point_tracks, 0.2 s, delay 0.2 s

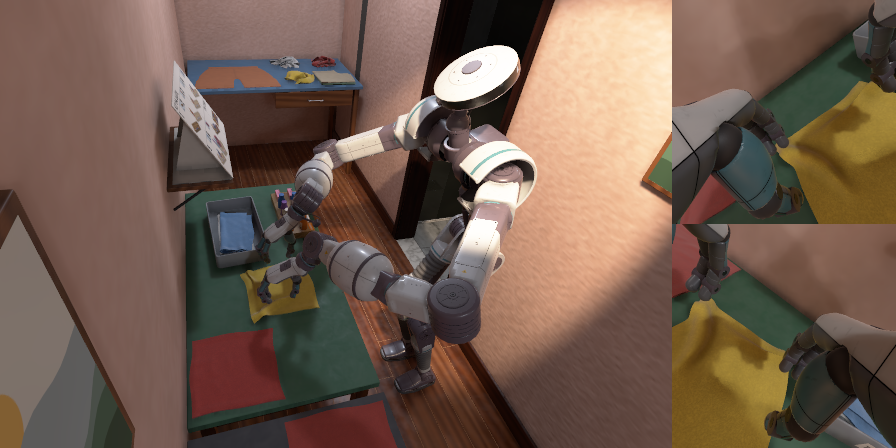R -213 116 1481, -8 79 61, -93 17 -33, 58, tips 22 18 153, 30 97 154, 6 97 155. L -183 234 1334, -9 78 62, 98 -5 21, 58, tips 21 -19 153, 30 -97 155, 6 -97 155. Base. Camera 1110, 7 -78 -62
0: (276.6, 229.2, 1.408)
1: (287.3, 252.6, 1.494)
2: (266.4, 256.7, 1.468)
3: (0.022, 0.018, 0.153)
4: (0.030, 0.097, 0.154)
5: (0.006, 0.097, 0.155)
10: (279.9, 267.8, 1.260)
11: (291.6, 292.6, 1.342)
12: (267.8, 294.7, 1.326)
13: (0.021, -0.019, 0.153)
14: (0.030, -0.097, 0.155)
15: (0.006, -0.097, 0.155)
base: (0.000, 0.000, 0.000)

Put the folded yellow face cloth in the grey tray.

0: (278.7, 229.1, 1.410)
1: (289.3, 252.5, 1.496)
2: (268.5, 256.6, 1.470)
4: (0.029, 0.096, 0.154)
10: (289.0, 266.5, 1.268)
11: (300.3, 291.3, 1.350)
12: (276.7, 293.5, 1.334)
14: (0.030, -0.098, 0.155)
15: (0.006, -0.097, 0.154)
